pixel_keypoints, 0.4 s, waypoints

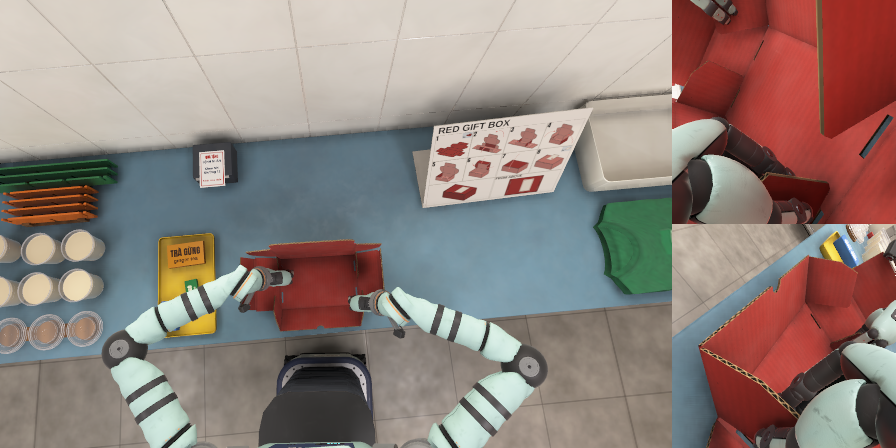R 72 218 1104, 9 4 100, -100 3 9, 1, tips 13 31 105, 18 45 106, 3 44 106. L -159 153 1156, -9 -3 100, -100 2 -9, 0, tips 13 -33 105, 17 -44 105, 3 -42 105. Base. Camera 1990, 0 -21 -98

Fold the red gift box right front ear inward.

R522620503526610503522611503t501511496i499495497m500499498 L444586502443575502449575502t499489496i500505498m501504498 B500500500
